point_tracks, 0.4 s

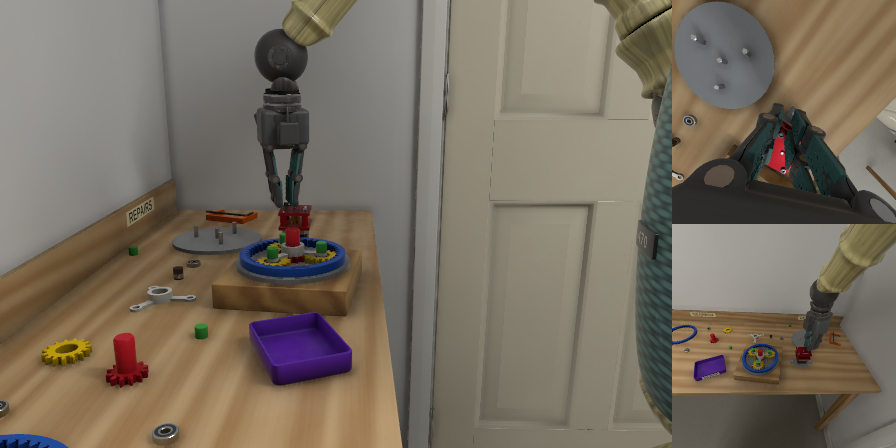R -91 -53 1006, -1 95 30, 95 -8 29, 14. Camera 295, 0 -97 -25
0: (281.8, 123.9, 0.970)
1: (273.7, 193.5, 1.001)
2: (292.7, 192.2, 1.011)

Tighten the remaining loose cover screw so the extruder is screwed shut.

0: (279.1, 124.3, 0.965)
1: (273.3, 195.8, 0.982)
2: (281.7, 192.1, 1.013)
